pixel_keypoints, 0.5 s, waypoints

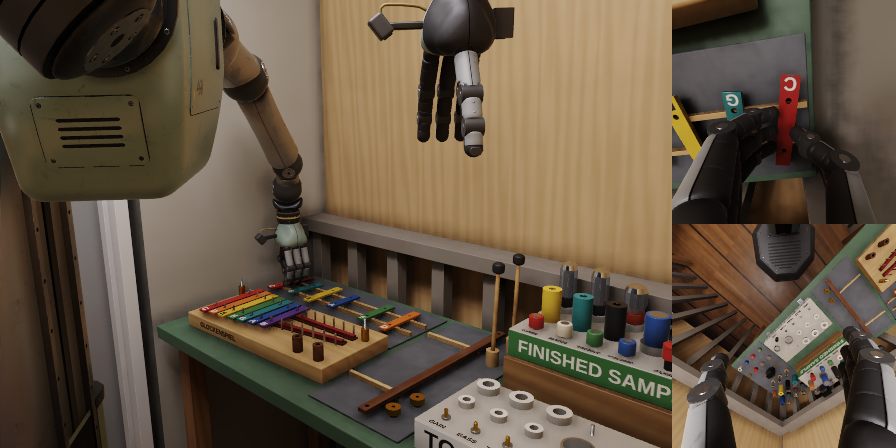R 133 -100 674, 2 97 23, -4 -23 97, 126, tips 0 -75 145, 23 74 147, 0 74 147, -23 74 147. L -116 136 1578, 3 97 23, -52 -18 83, 12, tips 0 16 145, 23 -15 146, 0 -14 146, -23 -15 146. Base. Camera 531, -3 -97 -24

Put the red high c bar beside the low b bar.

R621195500635374500605356500 L452510500453575498456579503t500495500i500504500m500505500r500504500 B500500500
